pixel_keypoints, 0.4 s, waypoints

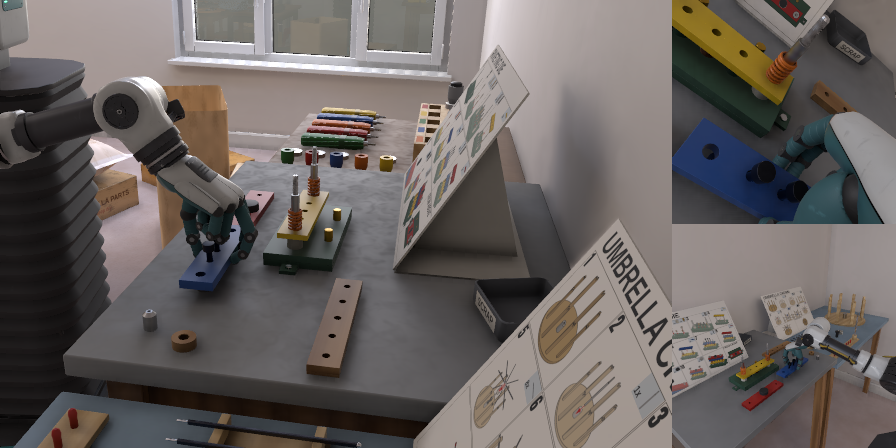R -164 35 913, -4 92 40, 99 10 -13, 38, tips 14 20 124, 24 73 126, 6 74 125, -10 43 56, -22 42 51. Base. Camera 1232, 3 -92 -40

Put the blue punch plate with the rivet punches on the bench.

R379418502367537501398543503t499499500i500499500m500499500r500500500l501499501 B500500500
